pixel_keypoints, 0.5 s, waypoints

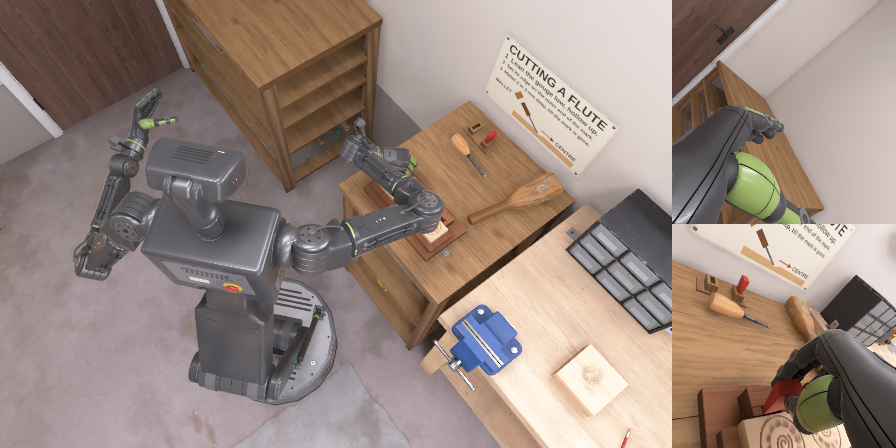R 212 -179 1540, 34 33 88, 94 -15 -31, 1, tips 0 43 119, 21 55 124, 4 64 128, -12 49 119, -28 56 109. L -519 -360 1479, 84 -52 16, 55 79 -27, 96, tips 15 12 123, 21 -106 124, 4 -106 125, -13 -107 122, -28 -104 102. Base. Camera 2278, -2 -42 -91

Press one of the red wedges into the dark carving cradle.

R563401498565420502569419505t529540473i499479489m501472483r500501501l501501500 L294351500338343500321302500 B500500500
